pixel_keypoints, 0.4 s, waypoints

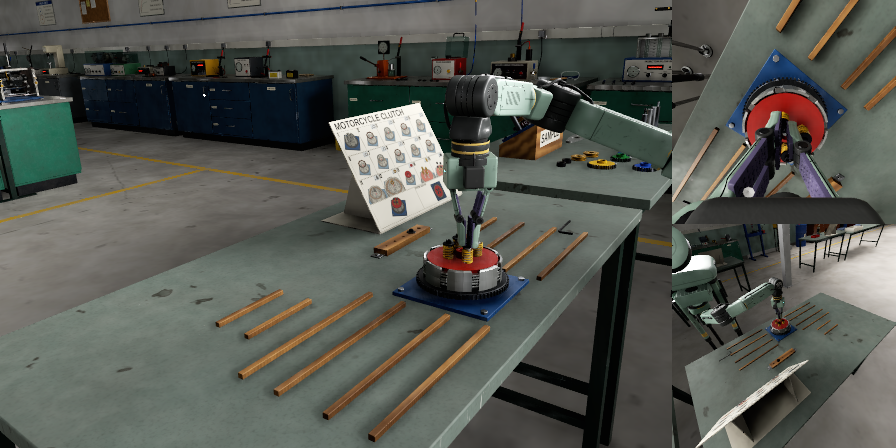R 235 21 1024, 4 95 32, -100 3 4, 5. Base. Camera 468, -4 -95 -31

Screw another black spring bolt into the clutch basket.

R630419502635519490622512513 B500500500
